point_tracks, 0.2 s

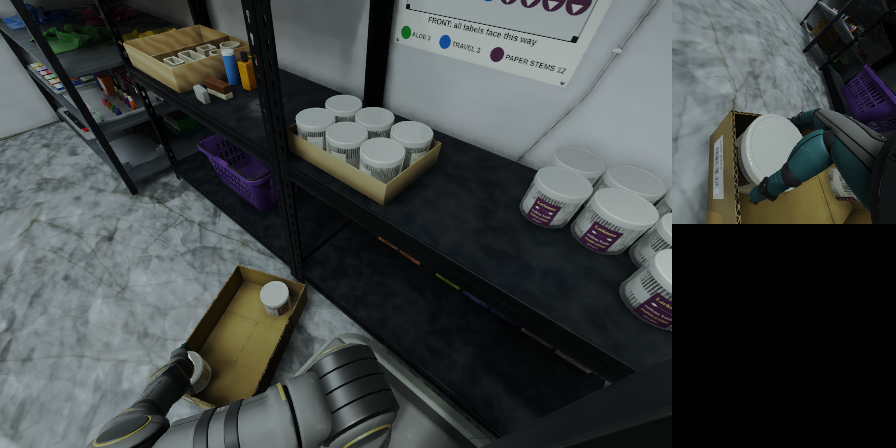R -400 392 836, 0 69 73, -43 -66 62, 81, tips 13 -10 103, 18 93 101, 3 88 105. Base. Head -48 47. Camera 987, 0 -69 -73
0: (169.3, 351.3, 0.749)
1: (189.0, 387.0, 0.805)
2: (184.2, 351.5, 0.868)
3: (0.013, -0.010, 0.103)
4: (0.018, 0.093, 0.101)
5: (0.003, 0.088, 0.105)
base: (0.000, 0.000, 0.000)
head: (-0.830, 0.815)

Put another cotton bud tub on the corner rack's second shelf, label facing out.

0: (158.9, 341.2, 0.706)
1: (180.4, 378.2, 0.764)
2: (176.3, 344.2, 0.822)
3: (0.013, 0.004, 0.106)
4: (0.017, 0.087, 0.103)
5: (0.003, 0.079, 0.106)
head: (-0.831, 0.815)
